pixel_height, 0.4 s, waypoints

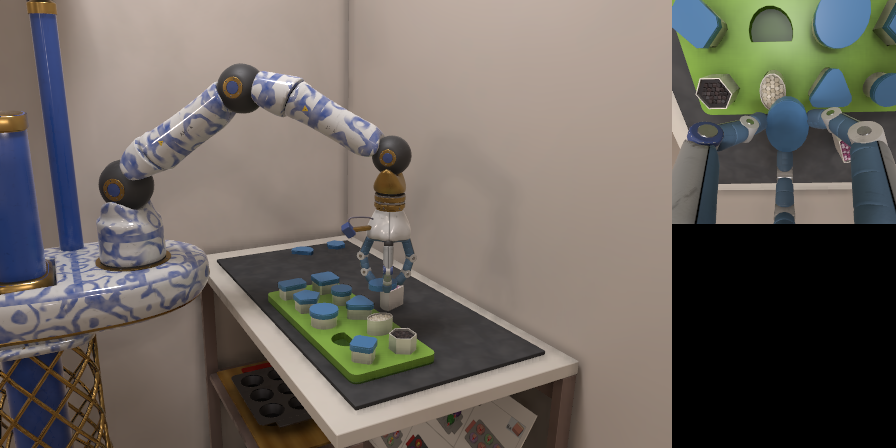R 102 416 1082, -1 100 0, 7 0 100, 43, tips 0 -26 146, 29 17 147, -24 15 146. Base. Camera 542, 0 27 96, 100 0 0

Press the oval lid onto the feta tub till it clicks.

R389283126500500500485t500514495i481486492m516489493 B500500500
